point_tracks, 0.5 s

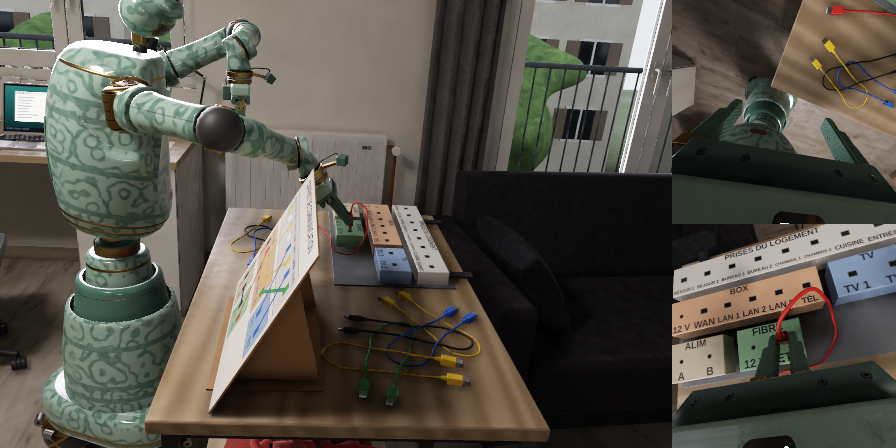R 28 -15 1464, 60 74 32, 4 36 -93, 14. L -261 -259 1583, -6 93 36, 21 36 -91, 110. Base. Camera 582, 6 -93 -36
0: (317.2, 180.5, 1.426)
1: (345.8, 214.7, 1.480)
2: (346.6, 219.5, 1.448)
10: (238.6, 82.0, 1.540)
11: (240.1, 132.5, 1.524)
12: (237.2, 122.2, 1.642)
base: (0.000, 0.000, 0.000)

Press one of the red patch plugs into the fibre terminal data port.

0: (317.1, 184.8, 1.431)
1: (345.8, 219.7, 1.478)
2: (346.3, 222.6, 1.459)
10: (238.5, 82.0, 1.540)
11: (240.0, 132.5, 1.524)
12: (237.2, 122.1, 1.642)
